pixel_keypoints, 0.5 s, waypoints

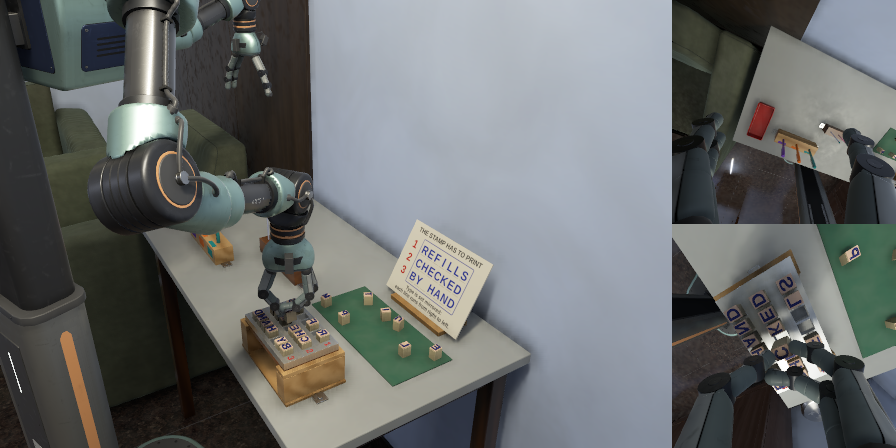R -84 155 1044, -1 89 45, 99 -4 10, 1, tips 0 -18 146, 12 13 145, -12 -12 128. L -241 -378 1577, 0 90 44, 78 27 -56, 126, tips 0 75 145, 12 -74 147, -12 -74 147. Base. Camera 733, -1 -90 -44

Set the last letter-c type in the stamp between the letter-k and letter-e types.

R452541500450626501459626500t500506498i500493497m500500500 L409228500431300500395290500 B500500500
